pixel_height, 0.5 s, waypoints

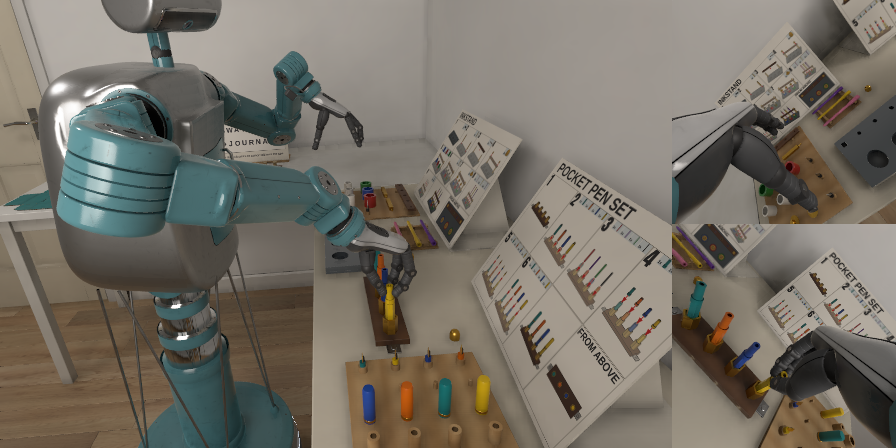R 62 399 630, 6 100 1, 98 -7 20, 1, tips 16 39 124, 24 52 125, 7 58 125. L -14 267 1147, 0 100 0, -100 0 -3, 96, tips 15 12 123, 21 -106 124, 4 -106 125. Base. Camera 492, -3 40 92, 100 7 0

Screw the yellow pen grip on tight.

R388286093499617499499t500511496i499496499m500493497 L336143225 B500500500
